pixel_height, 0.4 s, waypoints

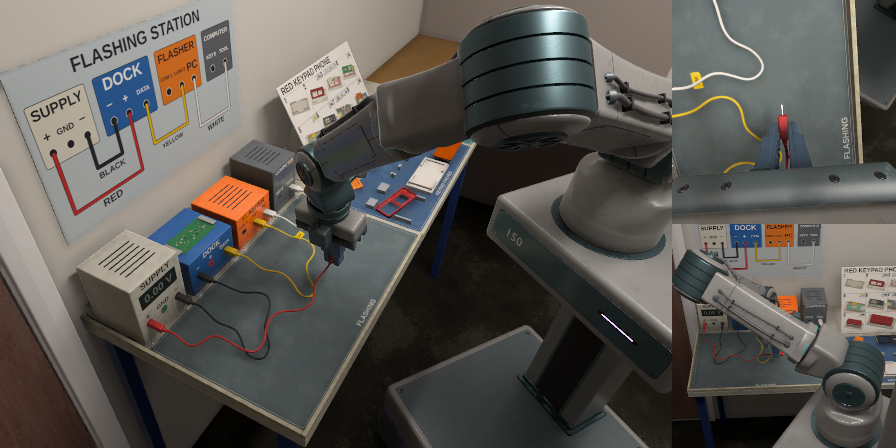R 27 605 632, 10 98 16, 86 0 -50, 9. Base. Camera 666, 3 64 77, 100 -5 0

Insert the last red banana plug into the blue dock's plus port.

R307246085500447501491 B500500500
